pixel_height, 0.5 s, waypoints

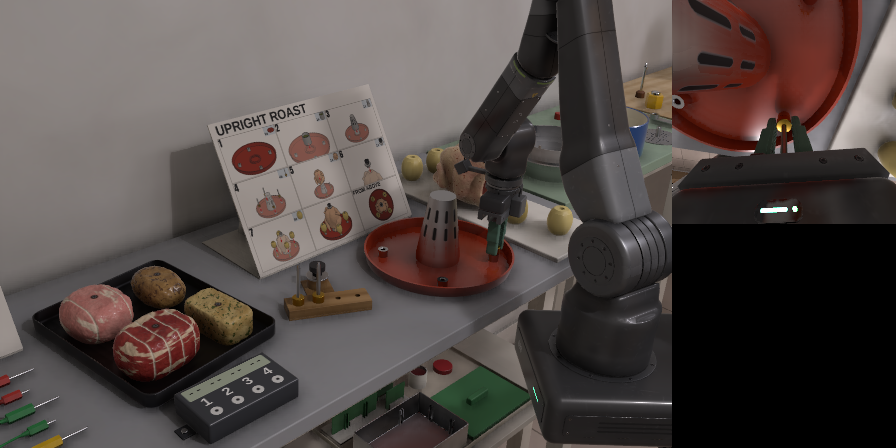R 328 725 1371, 0 100 0, 52 0 85, 21. Camera 763, 1 45 89, 100 -2 0

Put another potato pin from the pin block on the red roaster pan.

R494244038500535500494
